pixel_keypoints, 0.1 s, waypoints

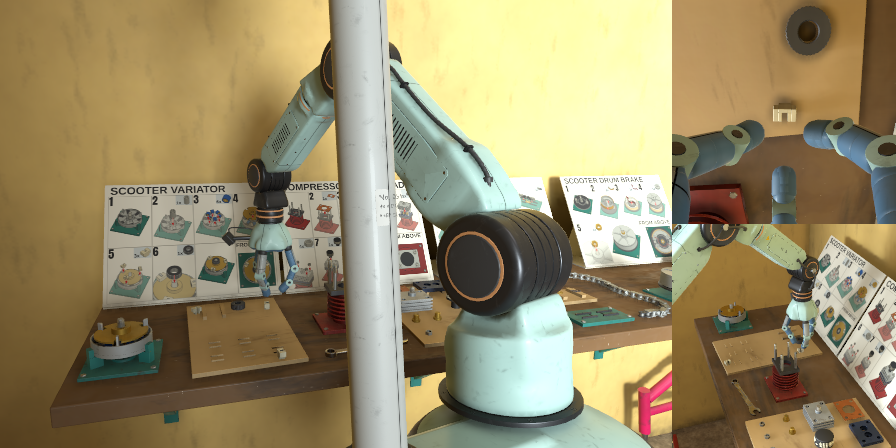R -145 141 1066, -1 98 20, 30 -19 93, 32, tips 0 -24 147, 21 12 147, -21 12 147. Base. Camera 411, 1 -98 -20

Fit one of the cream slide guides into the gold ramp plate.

R433519502430601505439591499t500501500i500500500m500500500 B500500500
